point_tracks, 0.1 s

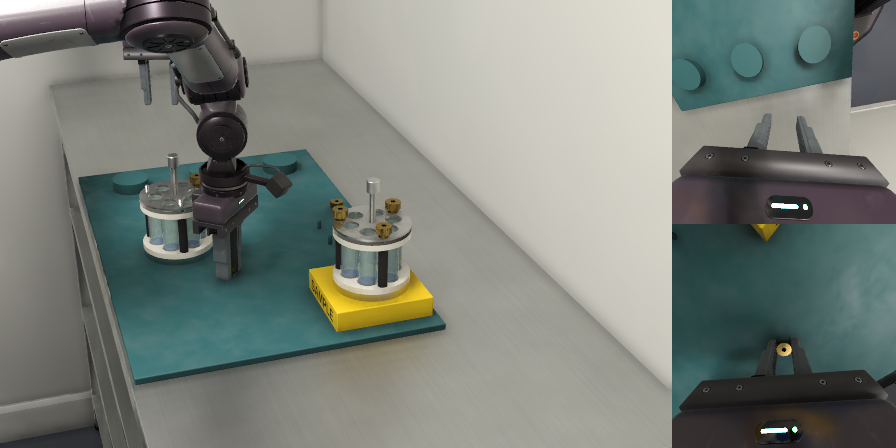R -153 60 1516, -1 90 44, -37 40 -84, 20. L -302 -219 1840, 0 90 44, -100 1 -3, 35. Base. Camera 748, 0 -90 -44
0: (224.2, 188.3, 1.464)
1: (233.9, 259.3, 1.533)
2: (221.2, 271.6, 1.500)
10: (155.5, 27.9, 1.788)
11: (144.3, 96.1, 1.839)
12: (176.5, 95.8, 1.841)
base: (0.000, 0.000, 0.000)

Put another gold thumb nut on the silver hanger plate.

0: (223.9, 187.4, 1.464)
1: (230.6, 261.4, 1.525)
2: (224.2, 267.6, 1.508)
